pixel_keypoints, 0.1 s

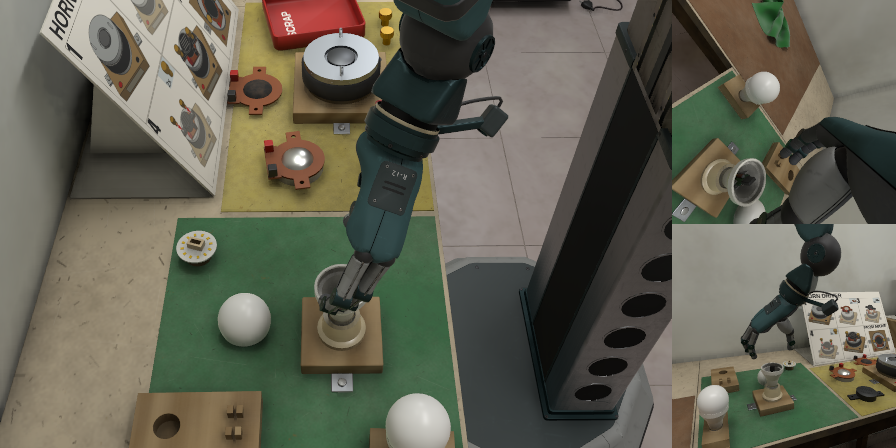R 10 35 724, -37 43 82, -15 85 -51, 77, tips 15 1 124, 21 91 125, 4 93 125. Camera 736, 0 -64 -77

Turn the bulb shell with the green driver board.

R583499508508494491524626523t500504500i500498501m500498500
